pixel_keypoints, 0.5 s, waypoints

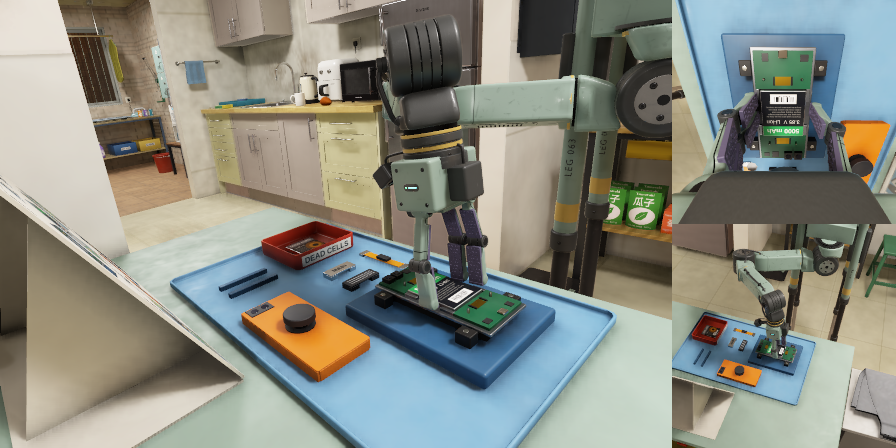R 130 66 470, 18 96 24, -75 29 -59, 66. Base. Camera 290, -9 -94 -34

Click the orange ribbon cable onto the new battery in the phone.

R595392491630529495583567488 B499500500
